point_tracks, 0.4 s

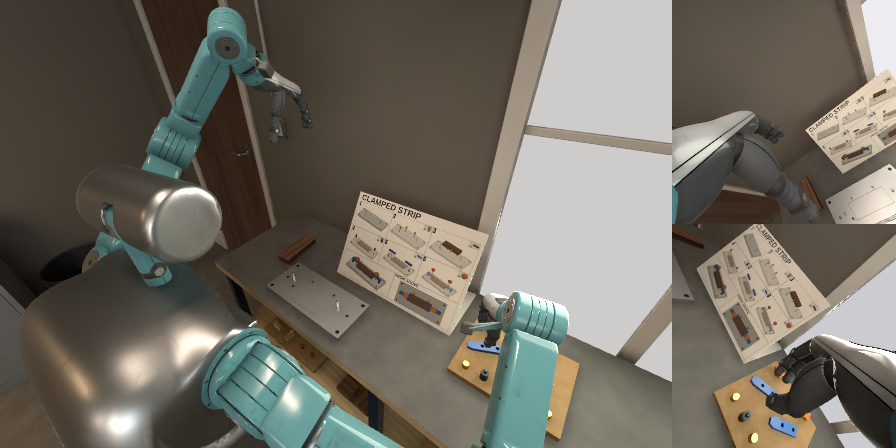R 326 235 650, 8 80 59, 29 -59 76, 27, tips 15 26 125, 24 68 126, 6 68 125. L -103 -217 699, 8 82 56, -58 50 -64, 96, tips 15 12 123, 21 -106 124, 4 -106 125. Base. Camera 760, -7 -82 -56
0: (500.0, 295.4, 0.579)
1: (487.5, 341.9, 0.632)
2: (485.4, 322.8, 0.668)
3: (0.015, 0.026, 0.125)
4: (0.024, 0.068, 0.126)
5: (0.006, 0.068, 0.125)
10: (281.5, 72.3, 0.632)
11: (272.7, 137.3, 0.662)
12: (306.7, 122.4, 0.737)
13: (0.015, 0.012, 0.123)
14: (0.021, -0.106, 0.124)
15: (0.004, -0.106, 0.125)
base: (0.000, 0.000, 0.000)

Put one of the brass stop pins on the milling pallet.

0: (482.2, 313.8, 0.638)
1: (473.5, 356.4, 0.687)
2: (470.6, 338.2, 0.725)
3: (0.015, 0.025, 0.124)
4: (0.024, 0.068, 0.125)
10: (281.6, 72.5, 0.633)
11: (272.8, 137.4, 0.663)
12: (306.7, 122.5, 0.738)
